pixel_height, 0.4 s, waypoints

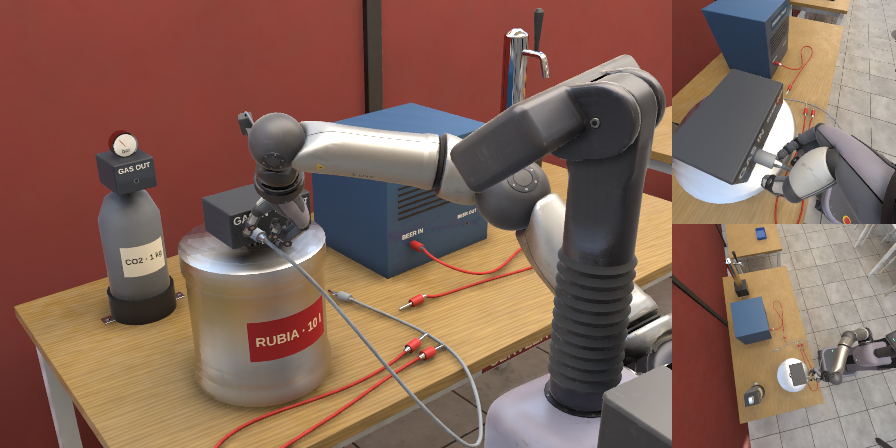R -124 451 986, -63 73 27, 75 49 43, 16, tips 13 19 104, 13 59 105, 5 37 62, -9 34 55. Base. Camera 749, -2 41 91, 100 4 0

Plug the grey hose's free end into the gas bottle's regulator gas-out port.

R299214323503500498499t500500500i500500500m500500500r500500500
